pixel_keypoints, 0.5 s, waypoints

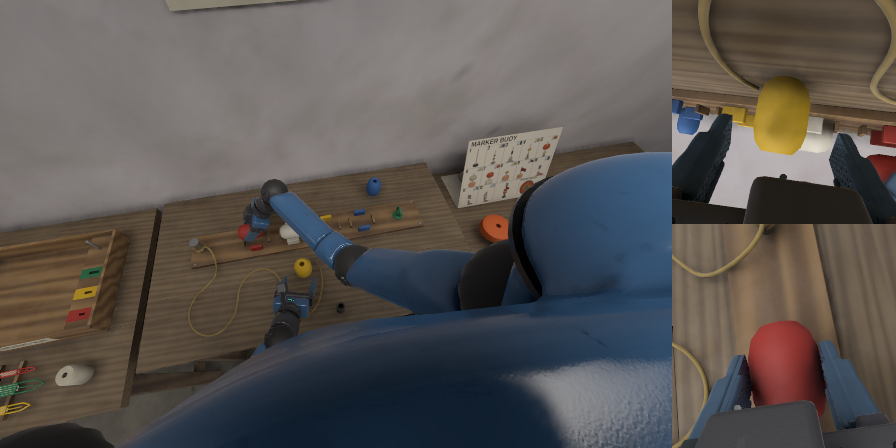R -302 20 858, -56 50 66, -20 -85 48, 57. L -118 188 793, 7 -42 90, -100 -7 4, 82. Base. Camera 855, 0 -50 -87

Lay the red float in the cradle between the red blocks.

R428487534416526533415501527 L455622516 B500500500
